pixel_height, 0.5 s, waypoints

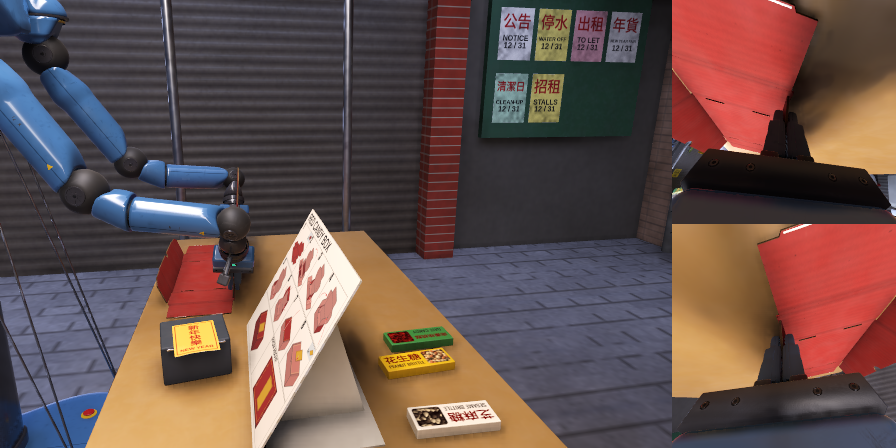R -256 462 1148, -14 84 53, -99 -8 -14, 6. L -326 462 1493, 8 84 -54, 96 8 27, 6. Base. Camera 502, 0 26 97, 100 -1 0

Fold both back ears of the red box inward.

R224281040495550502494 L220244041507419504494 B500500500
